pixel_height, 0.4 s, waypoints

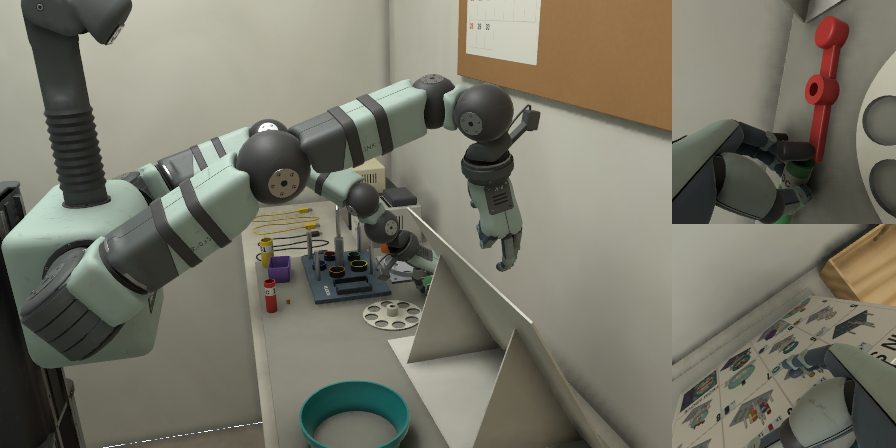R 209 319 796, -5 69 73, 31 70 -64, 81, tips 13 -11 103, 20 89 104, 5 90 105, -8 34 55. L 179 589 1158, 6 92 38, -99 1 13, 16, tips 13 -25 104, 20 -54 105, 5 -54 105, -8 -34 53. Base. Camera 620, -2 35 94, 100 5 0

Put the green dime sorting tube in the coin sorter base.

R490232301t500500500i500500500m500500500r500499500 L428285037500500501485t501483494i499509497m500508497r500500497 B500500500
